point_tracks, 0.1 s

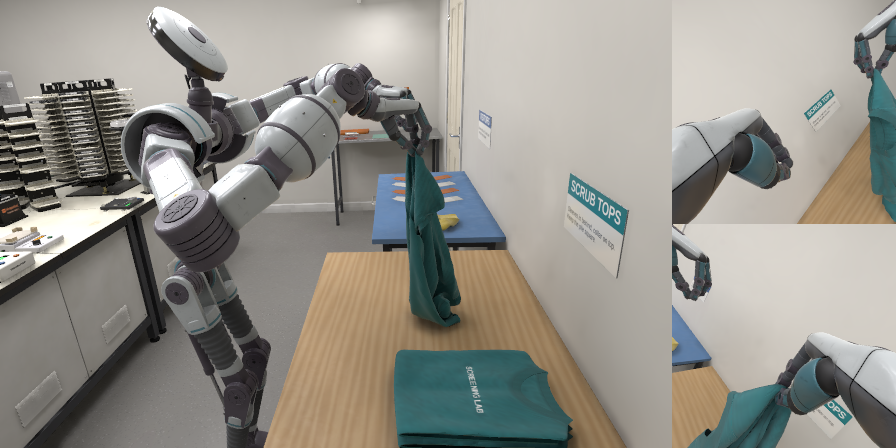R 200 -195 1118, 46 76 45, 81 -57 13, 0, tips 21 49 154, 31 65 156, 4 59 153. L 237 -328 1466, 42 90 8, -71 27 65, 0, tips 19 -53 153, 30 -65 155, 6 -64 154. Base. Camera 763, -7 -94 -35
0: (394.9, 103.9, 1.064)
1: (410.9, 148.0, 1.117)
2: (417.1, 143.7, 1.120)
3: (0.021, 0.049, 0.154)
4: (0.031, 0.065, 0.156)
5: (0.004, 0.059, 0.153)
10: (391.7, 90.7, 1.456)
11: (404.1, 125.5, 1.472)
12: (409.0, 123.0, 1.459)
13: (0.019, -0.053, 0.153)
14: (0.030, -0.065, 0.155)
15: (0.006, -0.064, 0.154)
base: (0.000, 0.000, 0.000)

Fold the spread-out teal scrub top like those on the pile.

0: (393.8, 84.6, 1.044)
1: (412.6, 129.0, 1.097)
2: (419.0, 124.1, 1.099)
3: (0.026, 0.086, 0.135)
4: (0.028, 0.037, 0.142)
5: (0.007, 0.050, 0.148)
10: (390.6, 76.4, 1.447)
11: (405.2, 110.6, 1.458)
12: (410.1, 107.5, 1.445)
13: (0.021, -0.053, 0.153)
14: (0.031, -0.064, 0.155)
15: (0.007, -0.064, 0.154)
